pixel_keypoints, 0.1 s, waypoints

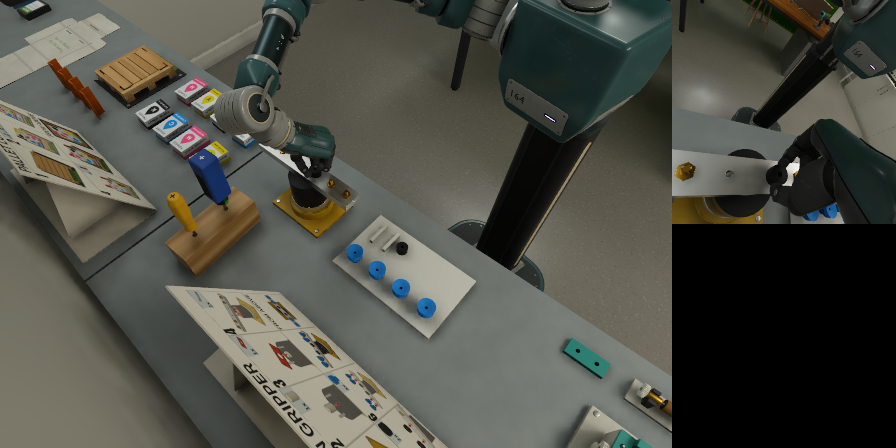R -41 -113 828, 5 56 83, 93 -32 16, 9, tips 13 29 125, 15 62 125, 7 45 62, -10 43 55, -22 42 51. Base. Camera 765, -6 -57 -82

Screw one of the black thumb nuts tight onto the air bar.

R473347501475413506484416495t504516496i502487496m500500501r500500500l501500501 B500500500
